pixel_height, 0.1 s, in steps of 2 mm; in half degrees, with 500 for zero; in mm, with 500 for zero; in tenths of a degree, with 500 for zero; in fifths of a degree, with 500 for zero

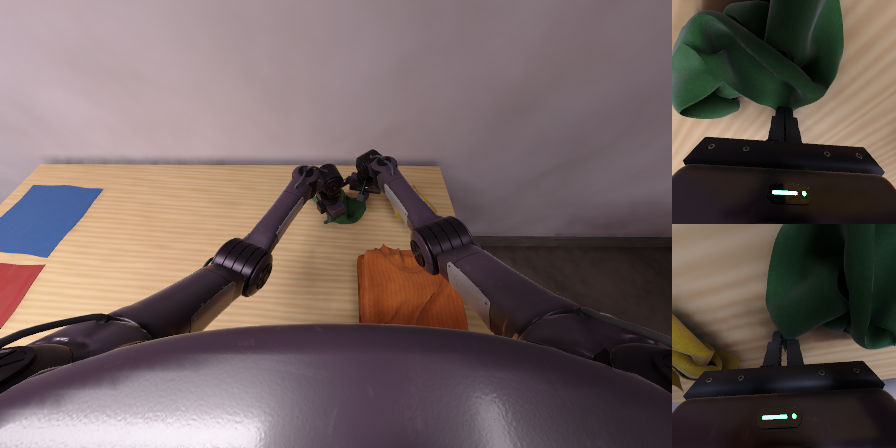R 109 689 552, 3 98 17, -98 0 21, 7. L -20 689 451, 0 100 0, 55 1 -83, 0. Base. Head 0 58. Camera 1503, 0 85 53, 100 0 0

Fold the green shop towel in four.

R363196406500500500495 L330218406500500500505 B500500500
